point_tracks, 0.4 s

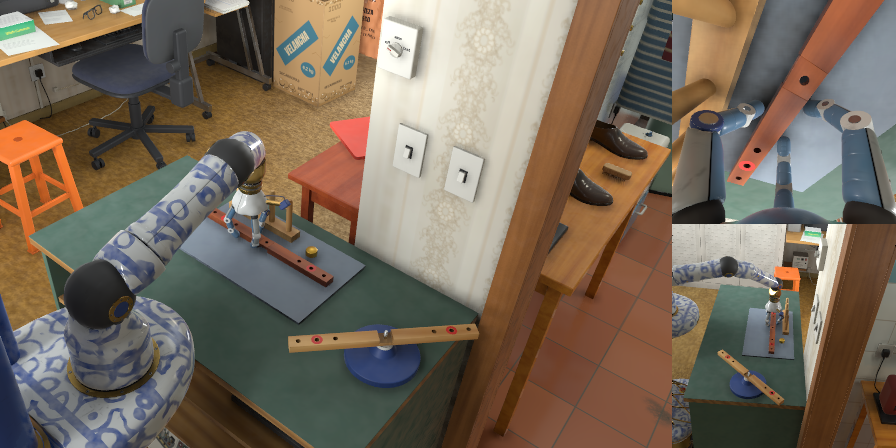R -227 29 1704, -9 79 61, -61 44 -66, 52, tips 0 -34 146, 29 17 147, -30 17 147. Base. Camera 1114, 8 -79 -61
0: (249.1, 196.9, 1.631)
1: (258.2, 227.8, 1.728)
2: (239.2, 240.2, 1.680)
3: (0.000, -0.034, 0.146)
4: (0.029, 0.017, 0.147)
5: (-0.030, 0.017, 0.147)
base: (0.000, 0.000, 0.000)

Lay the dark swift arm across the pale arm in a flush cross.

0: (249.1, 197.6, 1.633)
1: (257.4, 228.9, 1.728)
2: (240.1, 240.3, 1.684)
3: (0.000, -0.029, 0.146)
4: (0.024, 0.014, 0.147)
5: (-0.025, 0.014, 0.147)
